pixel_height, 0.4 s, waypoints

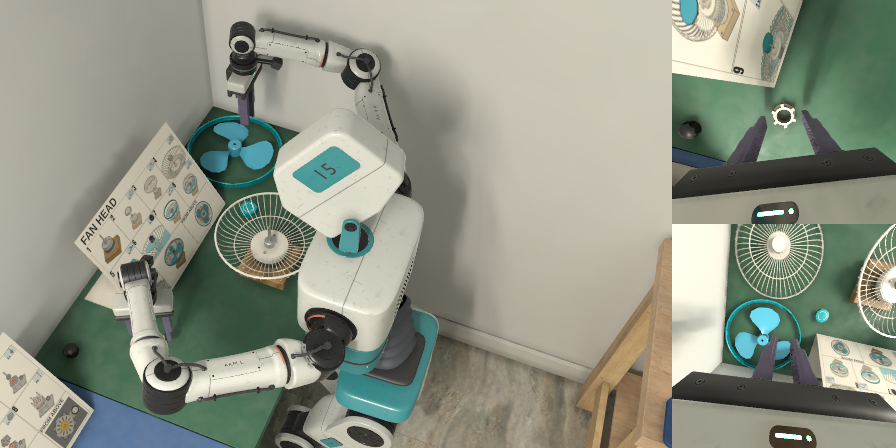R -171 1389 1442, 0 100 0, -28 0 -96, 24. L -365 1582 875, 0 100 0, 99 0 13, 65. Base. Camera 1622, 4 79 61, 100 -5 0

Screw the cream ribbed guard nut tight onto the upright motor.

R246115233 L153339022 B500500500
